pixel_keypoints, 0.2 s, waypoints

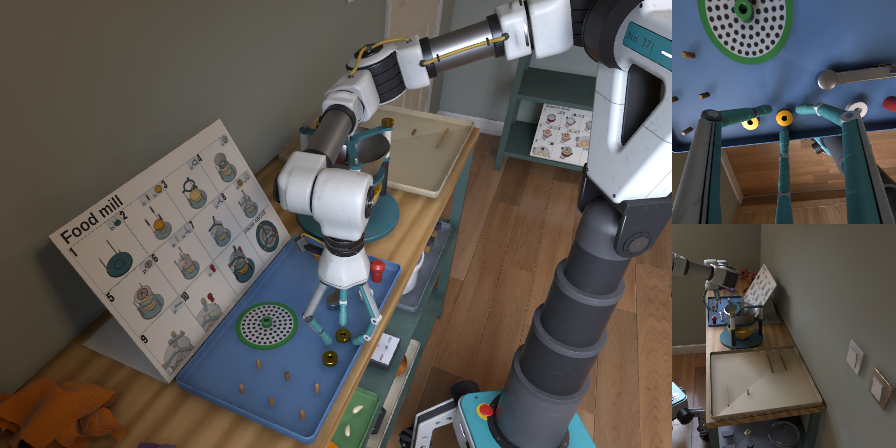R 12 193 891, 0 79 61, 88 -28 38, 41, tips 0 -27 199, 24 13 200, -22 13 199. Base. Camera 717, 1 -79 -61

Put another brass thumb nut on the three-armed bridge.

R507590503490673501521652503i501500500m499501500 B500500500
